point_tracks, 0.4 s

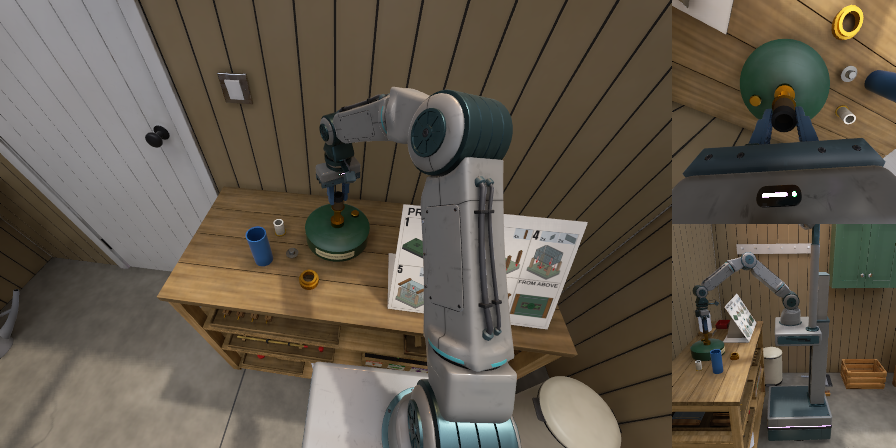R 6 -76 825, 0 66 76, -92 30 -26, 32. Base. Head 6 49. Camera 1552, 0 -66 -75
0: (337.1, 163.3, 0.735)
1: (345.1, 194.4, 0.832)
2: (328.9, 199.3, 0.819)
base: (0.000, 0.000, 0.000)
head: (0.099, 0.849)

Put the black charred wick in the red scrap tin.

0: (369.8, 153.6, 0.694)
1: (369.5, 189.5, 0.786)
2: (362.6, 190.6, 0.783)
head: (0.098, 0.849)
